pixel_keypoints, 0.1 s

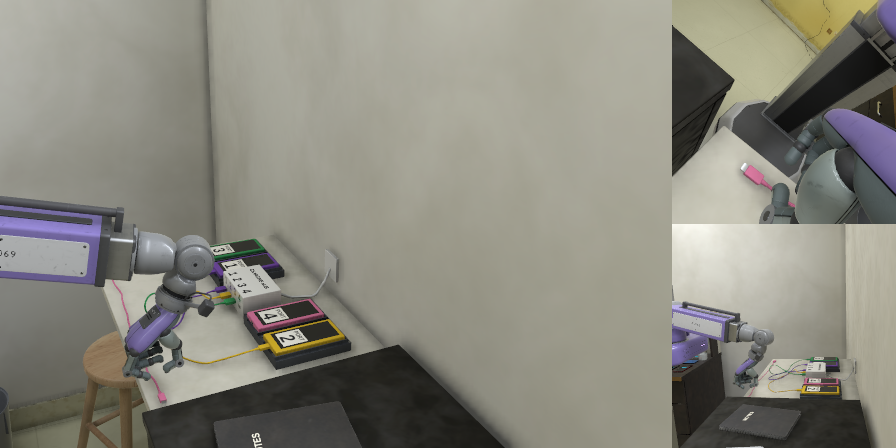R -320 275 1222, 9 89 45, -87 29 -39, 7, tips 17 29 104, 18 66 105, 6 36 87, -9 32 78, -18 32 70. Base. Camera 781, 3 -92 -39

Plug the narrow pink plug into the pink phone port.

R309651500330729499318736501t500501500i500499500m500500500r500500500l501500500 B500500500
